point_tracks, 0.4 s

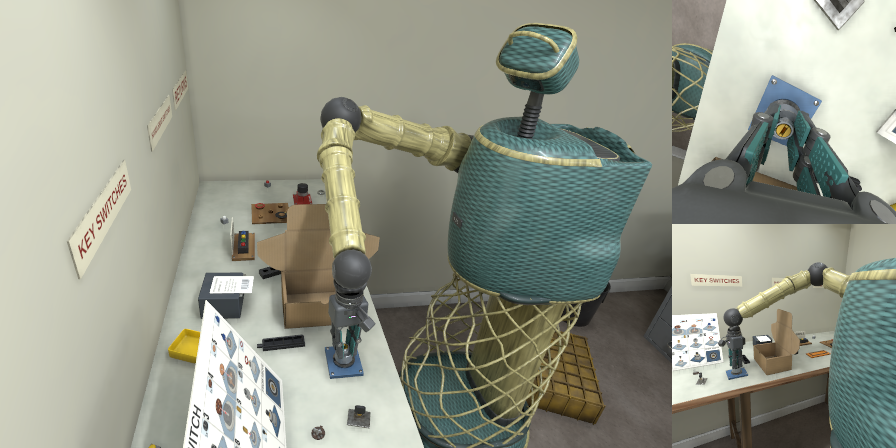R 22 299 1060, -5 86 50, -94 12 -31, 22. Base. Camera 850, 5 -86 -50
0: (347.2, 306.8, 1.000)
1: (351.7, 342.3, 1.066)
2: (335.8, 345.8, 1.054)
base: (0.000, 0.000, 0.000)

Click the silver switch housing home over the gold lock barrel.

0: (346.8, 311.9, 1.008)
1: (349.5, 347.3, 1.073)
2: (337.5, 349.9, 1.063)
